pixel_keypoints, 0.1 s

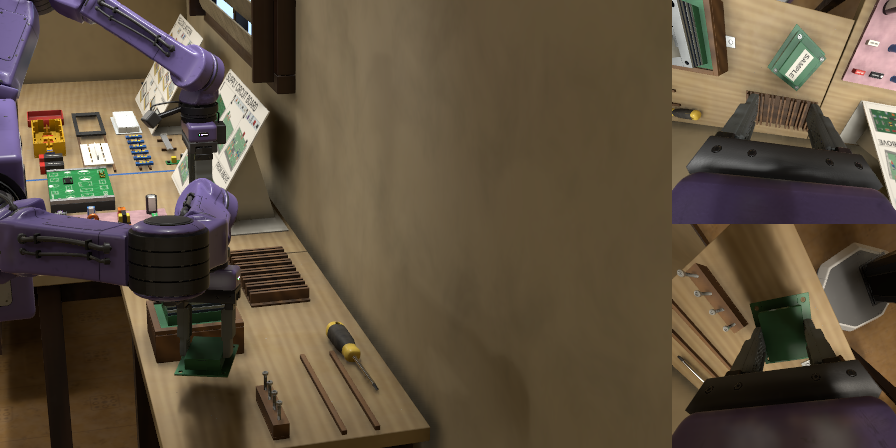R -194 185 1622, -2 99 15, -100 -3 8, 54. L -245 -70 1952, -2 94 35, -28 -34 90, 68. Base. Camera 1591, 2 -94 -35

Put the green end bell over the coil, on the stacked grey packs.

R371505517384625514349612526 L363345500361430500369452500 B500500500
